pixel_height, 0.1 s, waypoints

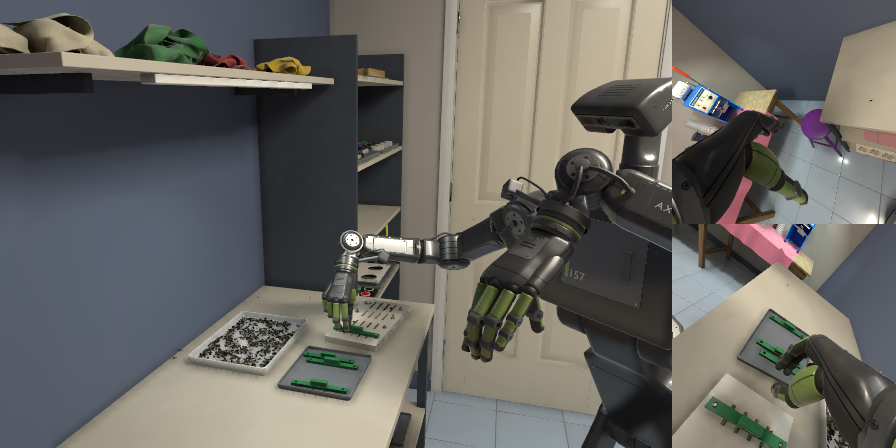R 20 586 1254, 4 100 -7, -35 -5 -94, 19, tips 16 29 125, 24 64 125, 6 64 125, -10 40 64, -21 38 58. L 217 300 611, 0 100 0, 88 0 48, 96, tips 15 12 123, 21 -106 124, 4 -106 125, -13 -107 122, -28 -104 102. Base. Camera 662, 0 24 97, 100 1 0

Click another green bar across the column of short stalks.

R335332076497504499499t500500500i500500500m501500500r500500501l500501501 L504333362500500500500 B500500500
